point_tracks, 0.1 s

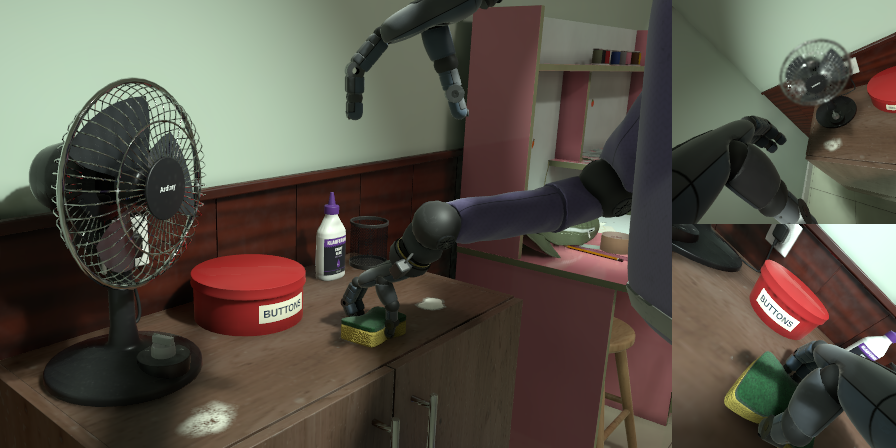R 58 158 1041, -2 97 24, -75 -17 64, 45, tips 17 6 105, 26 67 107, 7 67 107. L 69 -115 631, -2 97 24, 100 1 6, 83, tips 17 11 104, 26 -92 107, 7 -92 107. Camera 1225, 2 -97 -24
0: (374.0, 249.9, 1.013)
1: (387.5, 327.7, 1.021)
2: (355.6, 316.7, 1.062)
3: (0.017, 0.006, 0.105)
4: (0.026, 0.067, 0.107)
5: (0.007, 0.067, 0.107)
10: (412.1, -27.0, 0.602)
11: (458.4, 105.6, 0.634)
12: (353.3, 103.8, 0.628)
13: (0.017, 0.011, 0.104)
14: (0.026, -0.092, 0.107)
15: (0.007, -0.092, 0.107)

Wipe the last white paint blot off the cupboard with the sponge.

0: (385.9, 237.8, 1.037)
1: (395.5, 312.5, 1.050)
2: (371.4, 304.8, 1.082)
3: (0.017, 0.013, 0.105)
4: (0.026, 0.063, 0.106)
5: (0.007, 0.063, 0.106)
10: (411.5, -26.5, 0.603)
11: (457.7, 106.0, 0.635)
12: (352.7, 104.2, 0.629)
